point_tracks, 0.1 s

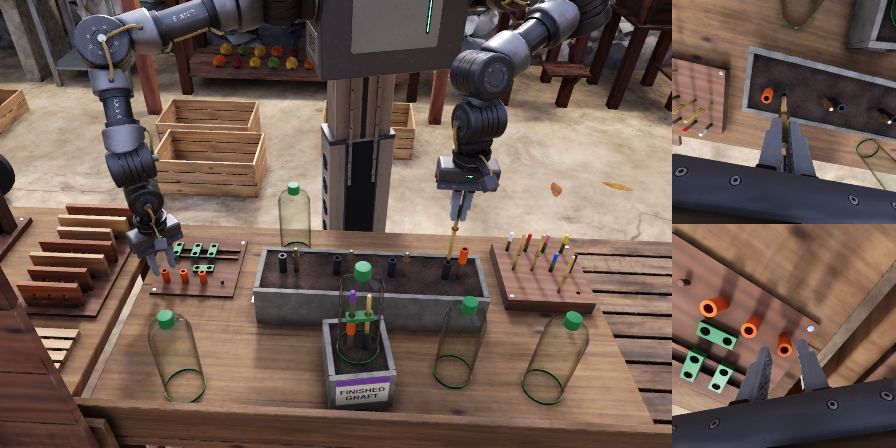R -408 100 1213, -1 77 63, -74 42 -52, 30. L 245 -20 1026, -2 77 64, -100 -4 2, 7. Base. Camera 1689, 2 -77 -63
0: (151.5, 226.4, 1.137)
1: (172.1, 260.5, 1.226)
2: (152.8, 270.3, 1.200)
10: (468.5, 162.2, 0.949)
11: (450.6, 212.5, 1.026)
12: (464.1, 213.1, 1.025)
base: (0.000, 0.000, 0.000)

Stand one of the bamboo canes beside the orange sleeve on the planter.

0: (153.3, 233.0, 1.148)
1: (173.6, 266.4, 1.237)
2: (154.5, 276.2, 1.211)
10: (467.0, 168.7, 0.957)
11: (450.1, 218.2, 1.034)
12: (462.2, 218.7, 1.034)
